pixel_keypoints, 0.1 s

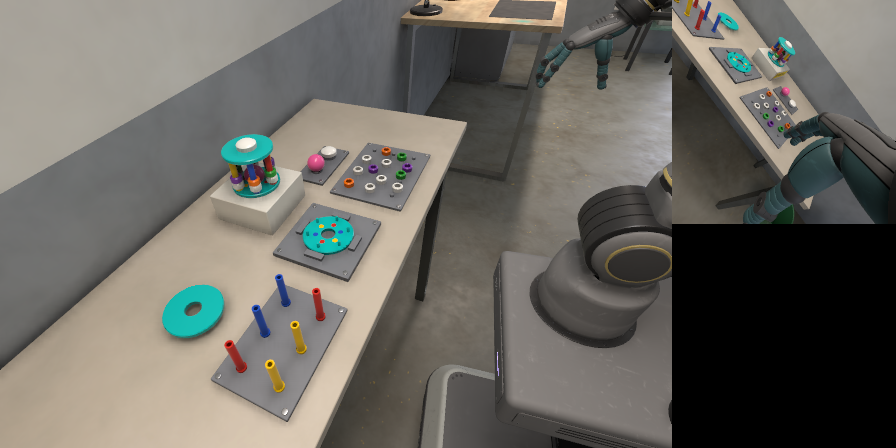R 431 -259 660, 7 73 69, -96 -15 25, 81, tips 13 -10 103, 18 89 104, 3 90 105. Base. Camera 545, -7 -73 -68

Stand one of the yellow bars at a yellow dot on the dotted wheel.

R761177500 B541503446
